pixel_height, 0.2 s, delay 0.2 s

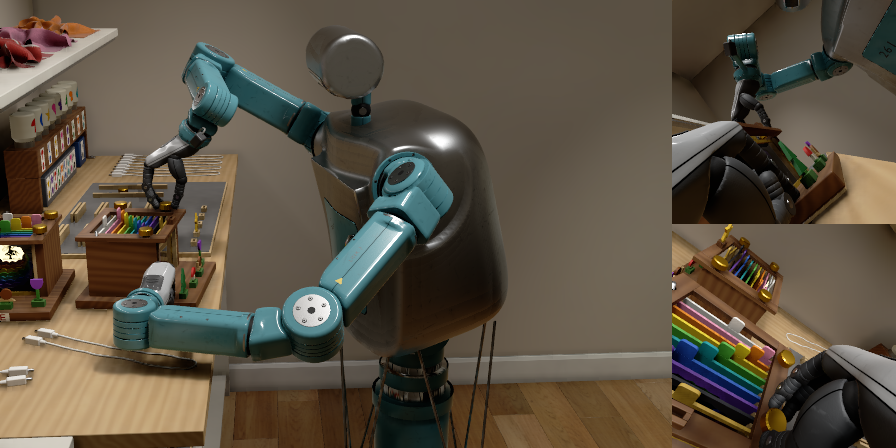R -330 484 1705, 0 100 0, -96 0 27, 19, tips 15 30 124, 24 64 125, 6 63 125. L -297 609 1515, 0 64 77, 0 77 -64, 0, tips 21 -44 81, 17 -50 125, 6 -44 75. Base. Camera 638, 0 30 96, 100 -1 0

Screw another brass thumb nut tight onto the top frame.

R165201154500444500505t500498500i500503500m500503500 L169298026500500500500t500500500i500499500m500500500 B500500500
